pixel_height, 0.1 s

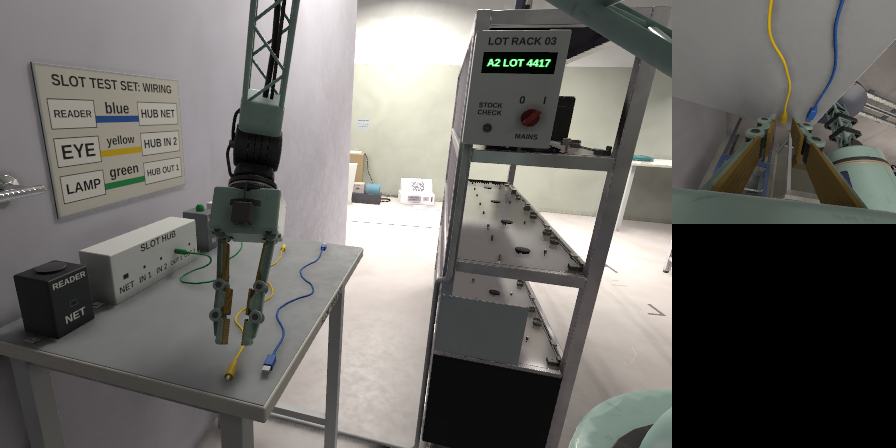R -152 358 561, -1 83 -56, 100 0 -3, 30. Base. Camera 418, 1 29 96, 100 -4 0

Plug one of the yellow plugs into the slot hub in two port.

R234341045500499500500 B500500500
